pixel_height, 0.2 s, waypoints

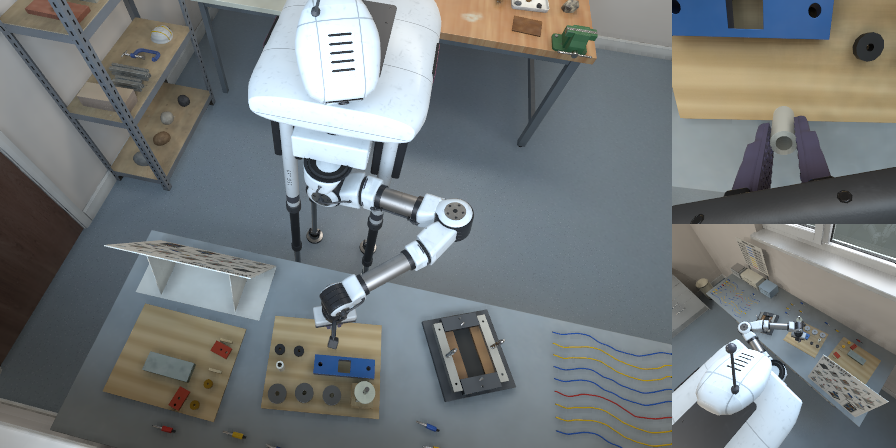R 28 1170 319, 0 100 0, -99 0 -17, 20. Base. Camera 1284, 3 87 49, 100 -3 0

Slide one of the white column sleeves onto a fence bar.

R356324123501499500480 B500500500
